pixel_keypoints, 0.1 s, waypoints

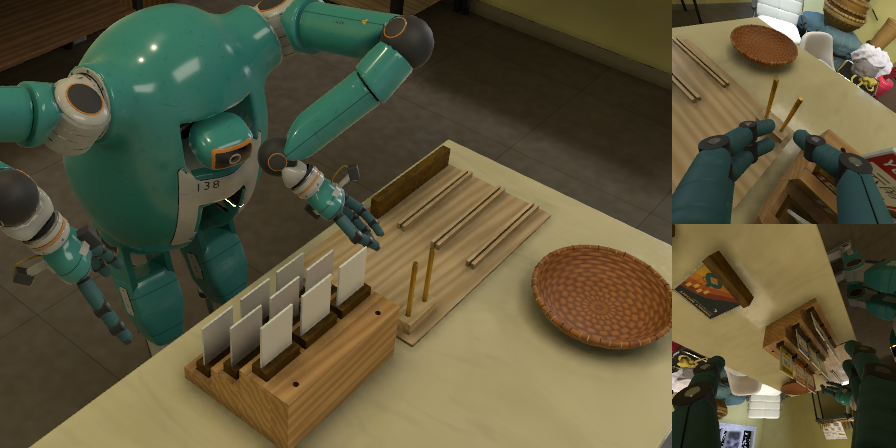R -318 107 1301, 41 60 68, -31 -61 73, 126, tips 0 -75 146, 12 74 147, -12 74 147. L 67 26 1660, 73 62 29, -3 45 -89, 19, tips 0 19 146, 12 -18 146, -12 -18 147. Base. Camera 2025, 5 -77 -64

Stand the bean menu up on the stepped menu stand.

R231536501288662500275560501t500500500i500500500m500500500 L492467506542532497545514500t500500500i500500500m500500500 B500500501
